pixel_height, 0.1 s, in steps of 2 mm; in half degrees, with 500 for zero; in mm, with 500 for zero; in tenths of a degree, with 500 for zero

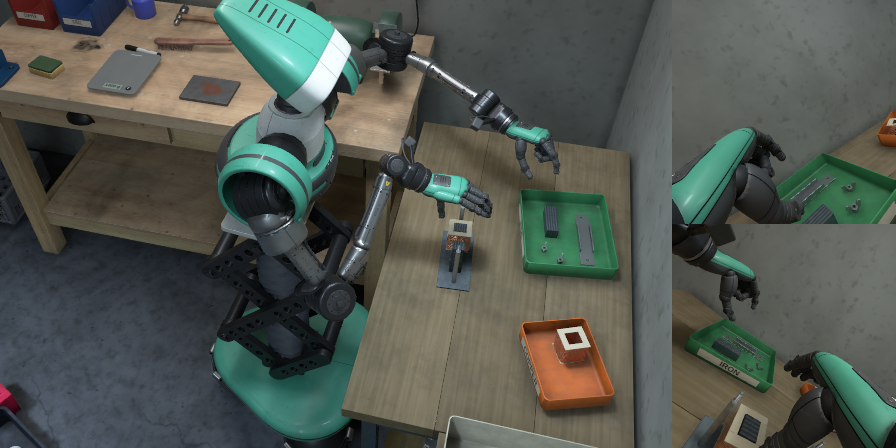R 284 1238 1215, 40 91 -5, 90 -40 -18, 96, tips 15 -10 123, 21 104 124, 4 105 126, -13 105 121, -28 103 103. L 488 1221 1328, 33 79 -52, -75 55 37, 36, tips 15 -12 124, 15 -82 125, 6 -43 74, -10 -40 66, -22 -39 60. Base. Camera 2247, -1 73 69, 100 2 0

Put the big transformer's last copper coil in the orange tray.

R459214491501501500500t500500500i500500501m500501500r500500500l500499500 L542171513500500500499t500500500i500501500m500499500r500500500l500499500 B500500500
